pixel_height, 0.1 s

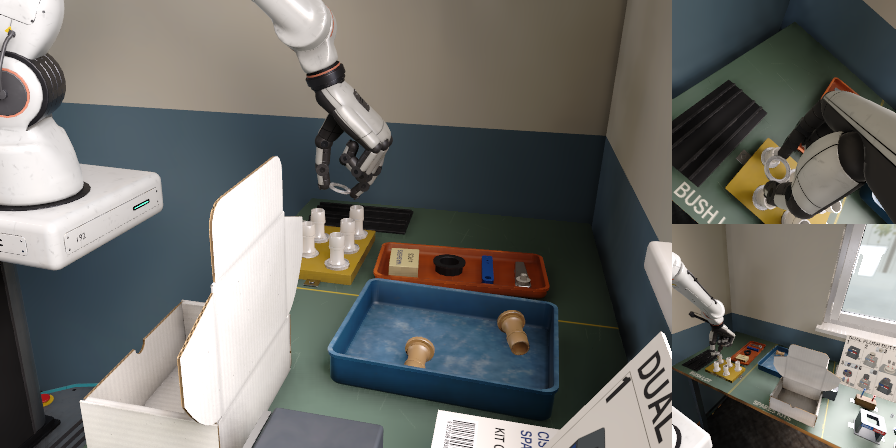R 14 361 1121, -27 95 13, 96 27 -4, 22, tips 21 35 177, 22 93 178, 9 64 89, -14 60 79, -31 59 72. Base. Camera 478, 0 36 93, 100 0 0

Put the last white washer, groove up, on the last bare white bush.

R336186116497515501485t501511498i501491498m500500500r500500500l501500500
